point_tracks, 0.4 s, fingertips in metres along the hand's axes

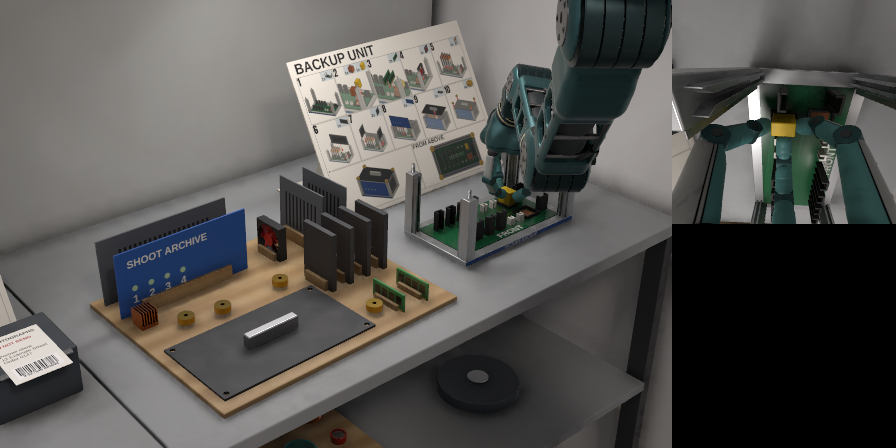R 303 -57 1779, 1 87 49, 20 48 -85, 19, tips 0 -25 151, 20 12 151, -5 3 146. Base. Camera 816, -1 -89 -46
0: (508.2, 130.2, 1.720)
1: (499.2, 186.4, 1.796)
2: (506.8, 196.3, 1.762)
3 thumb: (0.000, -0.025, 0.151)
4 index: (0.020, 0.012, 0.151)
5 middle: (-0.005, 0.003, 0.146)
base: (0.000, 0.000, 0.000)

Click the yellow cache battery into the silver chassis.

0: (508.6, 128.4, 1.719)
1: (498.5, 183.4, 1.799)
2: (508.2, 195.9, 1.757)
3 thumb: (0.000, -0.031, 0.151)
4 index: (0.025, 0.015, 0.151)
5 middle: (-0.015, 0.009, 0.149)
